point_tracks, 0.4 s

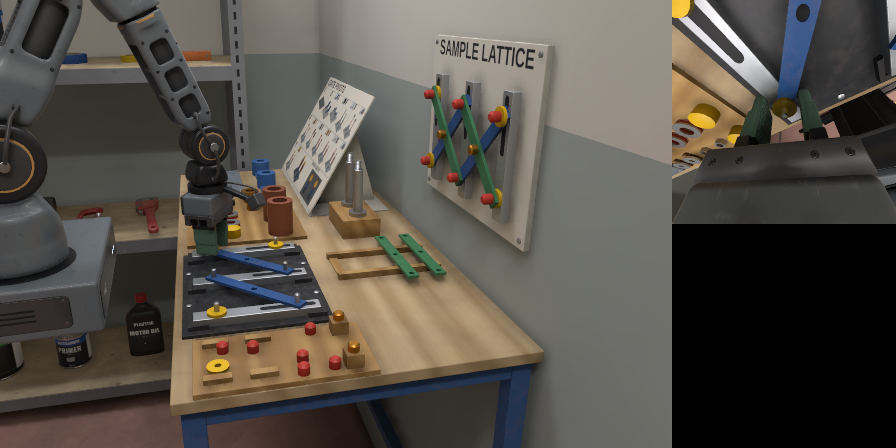R -228 36 1069, 0 94 34, -22 34 -92, 36. Base. Camera 440, 0 -94 -34
0: (206.2, 179.8, 1.027)
1: (217.3, 237.1, 1.094)
2: (204.9, 248.2, 1.043)
base: (0.000, 0.000, 0.000)

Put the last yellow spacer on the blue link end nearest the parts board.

0: (205.0, 165.9, 0.994)
1: (217.1, 225.7, 1.061)
2: (203.0, 236.6, 1.011)
